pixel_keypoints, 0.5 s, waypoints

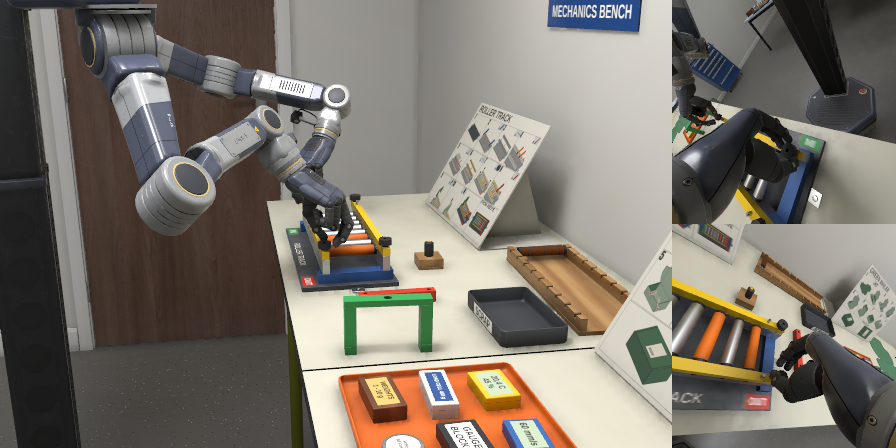R -19 27 1412, 2 96 28, 98 3 -19, 11, tips 27 41 120, 23 66 125, 6 68 125, -10 41 64, -21 39 58. L -69 -63 1741, 1 96 27, 55 -23 80, 22, tips 19 -27 124, 24 -65 126, 6 -63 125, -10 -43 56, -22 -42 51. Base. Camera 511, -2 -96 -28

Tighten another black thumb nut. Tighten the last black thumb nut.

R486431499474523499501525497t488483504i500503500m500502501r500500502l500500501 L468381499476455501463462498t496502500i500495499m500493500r500501508l501502507 B500500500
